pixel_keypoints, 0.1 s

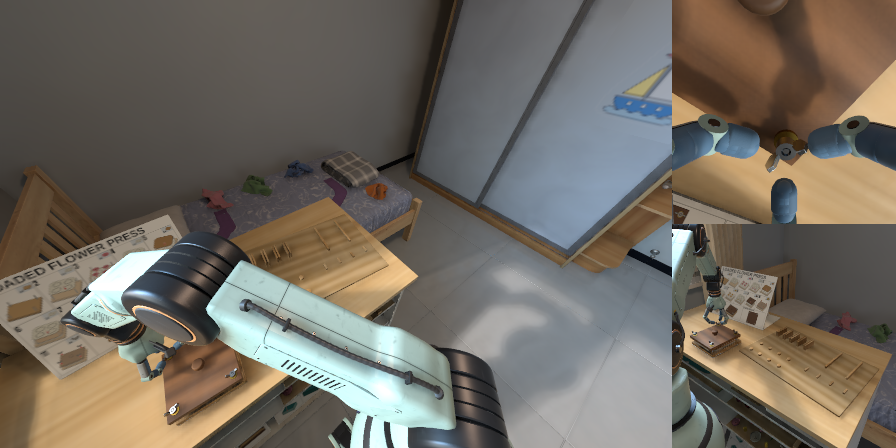R -451 348 620, 1 72 69, -77 45 -45, 36, tips 0 -26 132, 22 13 132, -23 13 133. Base. Camera 751, 0 -72 -70

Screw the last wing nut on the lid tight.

R306668502342676516321712489t500500500i500500500m500500500 B500500500
